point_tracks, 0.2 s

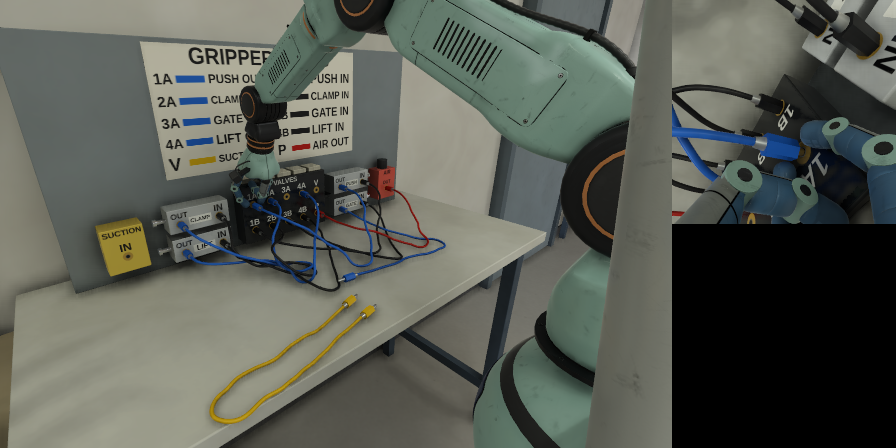R -198 -52 875, -19 78 59, -58 -58 57, 33, tips 0 29 102, 21 10 146, -18 11 147. Base. Camera 413, -1 -93 -37
0: (258.3, 159.0, 0.804)
1: (260.1, 207.8, 0.860)
2: (250.5, 196.3, 0.891)
3: (0.000, 0.029, 0.102)
4: (0.021, 0.010, 0.146)
5: (-0.018, 0.011, 0.147)
base: (0.000, 0.000, 0.000)

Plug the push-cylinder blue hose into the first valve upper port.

0: (261.7, 161.8, 0.797)
1: (262.0, 210.1, 0.856)
2: (252.3, 198.0, 0.884)
3: (0.000, 0.024, 0.112)
5: (-0.022, 0.012, 0.144)
